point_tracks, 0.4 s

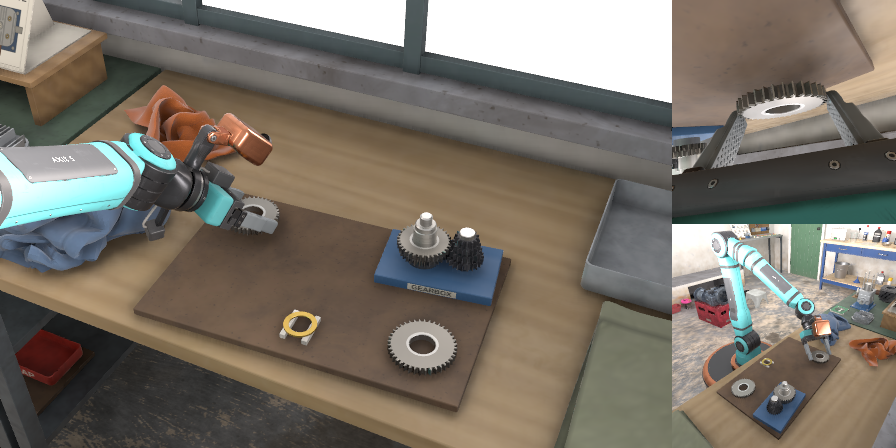R -131 -21 1295, 61 22 77, -60 -50 62, 85. Camera 1642, -1 -78 -63
0: (193.1, 189.9, 1.203)
1: (269.1, 226.3, 1.262)
2: (232.4, 193.0, 1.327)

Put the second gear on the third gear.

0: (244.5, 169.9, 1.154)
1: (319.9, 213.0, 1.205)
2: (290.8, 179.1, 1.269)
